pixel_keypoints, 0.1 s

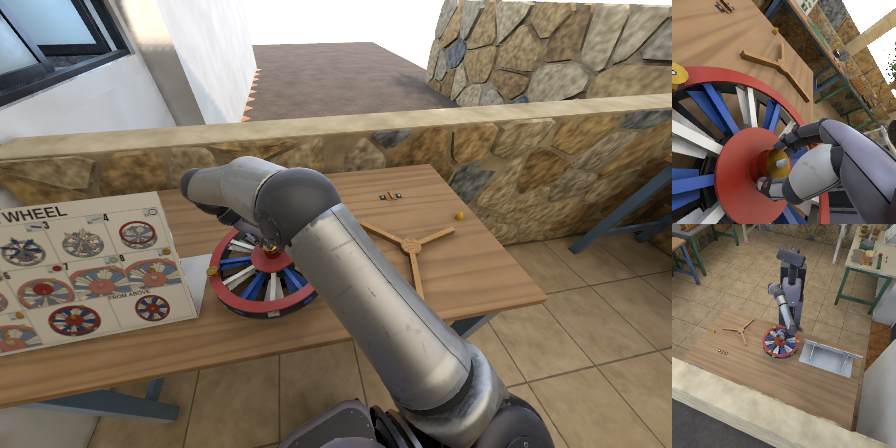R -162 53 555, -1 70 72, 99 11 -9, 34, tips 14 15 105, 20 61 106, 5 62 106, -8 36 47. Base. Head -26 46. Camera 540, 0 -70 -72

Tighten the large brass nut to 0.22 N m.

R423476500422536477447524521t499497500i500505500m500505500r500499504 B500500500 E500500
